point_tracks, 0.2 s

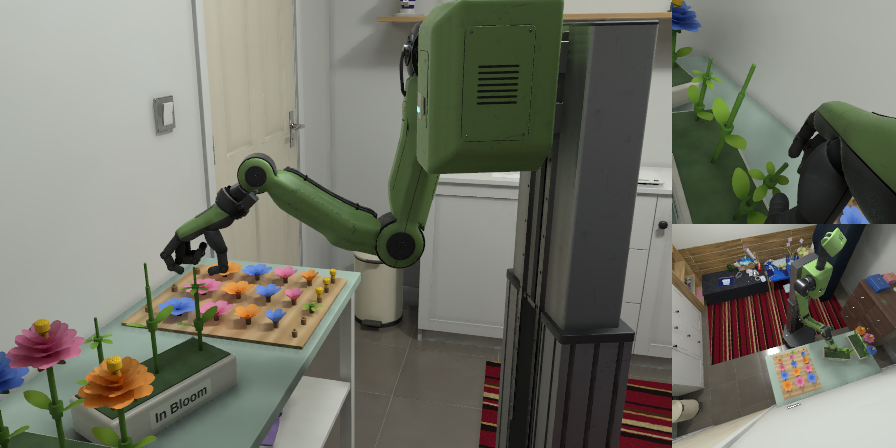R -256 96 1112, -6 98 21, -100 -5 -2, 26, tips 16 18 106, 16 76 108, 6 43 74, -10 40 66. Base. Camera 643, -1 -95 -30
0: (195.7, 211.5, 1.087)
1: (207.9, 276.2, 1.113)
2: (182.5, 274.9, 1.112)
3: (0.016, 0.018, 0.106)
4: (0.016, 0.076, 0.108)
5: (0.006, 0.043, 0.074)
6: (-0.010, 0.040, 0.066)
base: (0.000, 0.000, 0.000)

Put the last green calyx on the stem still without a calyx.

0: (194.7, 199.5, 1.079)
1: (207.1, 265.0, 1.106)
2: (181.3, 263.8, 1.104)
4: (0.016, 0.076, 0.107)
